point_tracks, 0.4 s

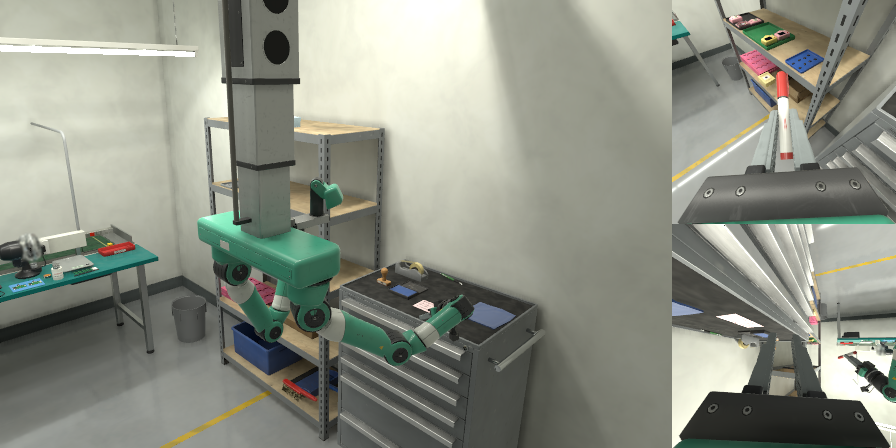R 318 327 1712, -26 30 92, -95 6 -29, 22. L -188 222 2021, -8 26 96, 99 -10 11, 15. Base. Camera 1390, 1 -95 -30
0: (441.5, 311.7, 1.602)
1: (431.0, 315.4, 1.718)
2: (420.2, 316.8, 1.706)
10: (289.1, 271.7, 1.906)
11: (293.8, 276.0, 2.023)
12: (285.3, 277.0, 2.019)
base: (0.000, 0.000, 0.000)

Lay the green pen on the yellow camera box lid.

0: (441.7, 311.5, 1.603)
1: (431.2, 315.2, 1.719)
2: (420.4, 316.6, 1.707)
10: (289.3, 271.5, 1.907)
11: (292.2, 276.1, 2.023)
12: (287.3, 276.6, 2.021)
base: (0.052, -0.015, 0.073)
